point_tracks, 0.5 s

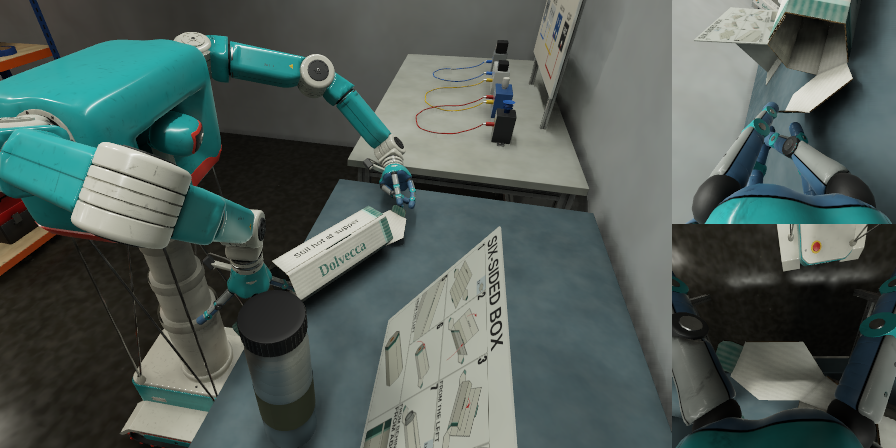R -169 179 827, -2 81 59, 90 -24 37, 126, tips 0 -105 99, 104 0 100, 0 105 99, -104 0 100. L 161 -49 1005, 4 76 -65, -97 19 17, 0, tips 0 -21 112, 18 0 131, 0 -25 131, -18 0 131. Base. Camera 1430, -2 -80 -60
0: (247.0, 266.4, 0.756)
1: (217.8, 321.3, 0.800)
2: (286.6, 298.6, 0.854)
3: (0.000, -0.105, 0.099)
4: (0.104, 0.000, 0.100)
5: (0.000, 0.105, 0.099)
6: (-0.104, 0.000, 0.100)
10: (392.9, 171.3, 1.083)
11: (395.3, 204.2, 1.007)
12: (403.2, 202.6, 1.003)
13: (0.000, -0.021, 0.112)
14: (0.018, 0.000, 0.131)
15: (0.000, -0.025, 0.131)
16: (-0.018, 0.000, 0.131)
base: (0.000, 0.000, 0.000)

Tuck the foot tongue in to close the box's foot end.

0: (248.5, 267.7, 0.760)
1: (216.9, 322.2, 0.800)
2: (285.9, 301.1, 0.857)
3: (0.000, -0.106, 0.098)
4: (0.106, 0.000, 0.098)
5: (0.000, 0.104, 0.100)
6: (-0.106, 0.000, 0.098)
10: (384.7, 171.7, 1.057)
11: (385.4, 199.1, 0.965)
12: (393.8, 198.6, 0.964)
13: (0.000, -0.023, 0.110)
15: (0.000, -0.021, 0.130)
base: (0.000, 0.000, -0.001)
